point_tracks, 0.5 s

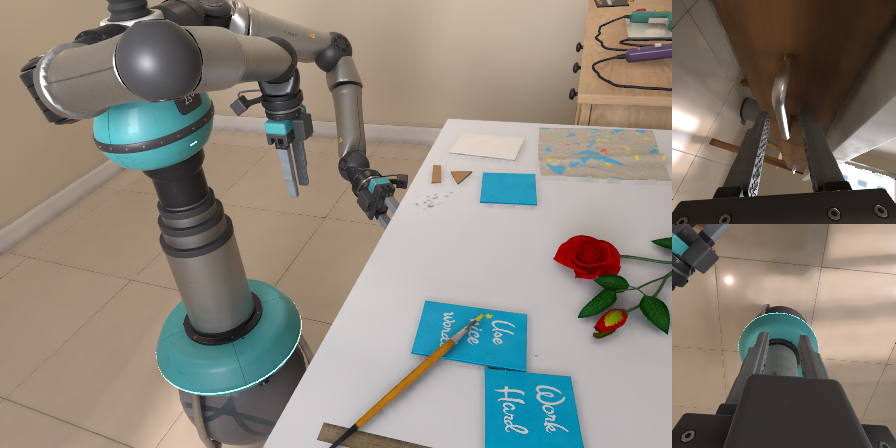R -69 -72 945, 12 82 56, -39 56 -73, 32. L 139 26 1009, 44 67 -60, 22 -73 -65, 32. Camera 642, -12 -82 -55
0: (285.8, 122.3, 0.877)
1: (303.3, 176.5, 0.964)
2: (290.8, 190.9, 0.926)
10: (376.7, 196.9, 1.081)
11: (410.8, 226.8, 0.992)
12: (402.5, 245.9, 1.026)

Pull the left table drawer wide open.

0: (285.8, 122.2, 0.877)
1: (303.3, 176.5, 0.964)
2: (290.8, 190.9, 0.926)
10: (376.6, 196.8, 1.082)
11: (408.1, 232.7, 1.003)
12: (404.9, 240.1, 1.016)
